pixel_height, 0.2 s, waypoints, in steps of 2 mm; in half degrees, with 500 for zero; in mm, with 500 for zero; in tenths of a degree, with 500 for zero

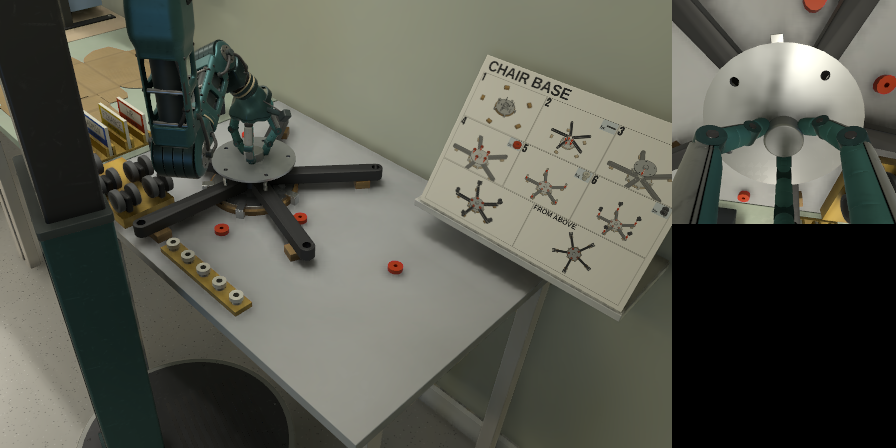R -159 757 1227, 0 100 -1, -89 0 -46, 36, tips 0 -27 152, 22 13 152, -23 13 152. Base. Camera 1640, 2 61 79, 100 -4 0

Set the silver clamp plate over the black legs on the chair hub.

R251153439500497501485t500527487i470480480m529482481
